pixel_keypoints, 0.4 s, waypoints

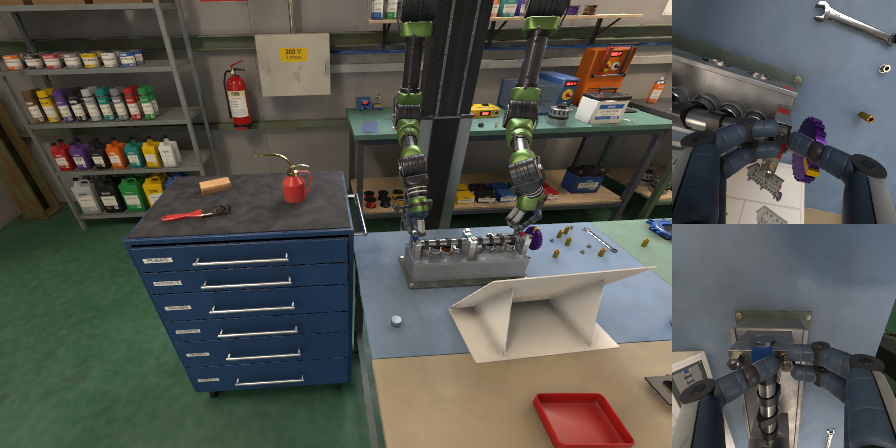R 268 37 1102, 2 83 56, -17 -55 82, 8, tips 0 -13 130, 12 11 130, -12 13 131. L 644 17 1117, 1 83 56, 96 -15 21, 5, tips 0 11 129, 12 -13 131, -12 -9 130. Base. Camera 802, -2 -83 -56

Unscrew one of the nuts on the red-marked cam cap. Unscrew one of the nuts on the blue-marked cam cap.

R582470498579516503575512493t500500499i500494500m500499499 L694462496688509486677503508t500506500i500496500m500494500 B500500500
